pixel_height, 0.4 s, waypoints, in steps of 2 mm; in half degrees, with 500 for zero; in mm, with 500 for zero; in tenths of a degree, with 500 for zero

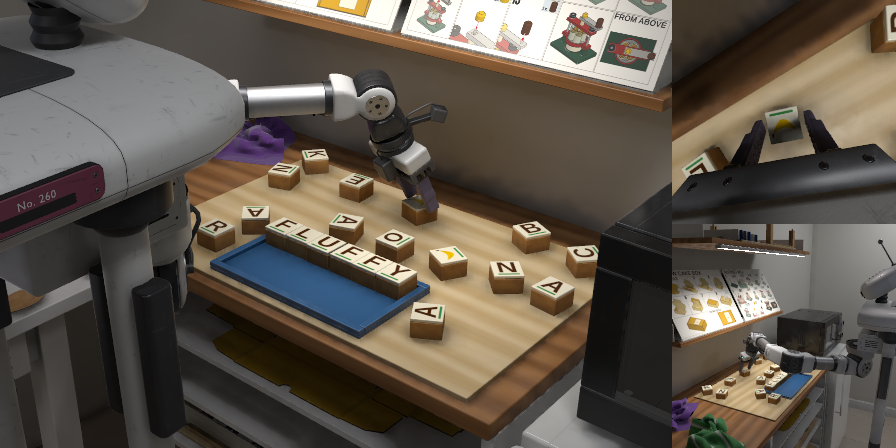R 141 724 1525, 38 90 22, 51 0 -86, 54. Base. Camera 1624, 0 45 89, 100 0 0

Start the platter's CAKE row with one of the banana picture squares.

R419204442500500500497 B500500500
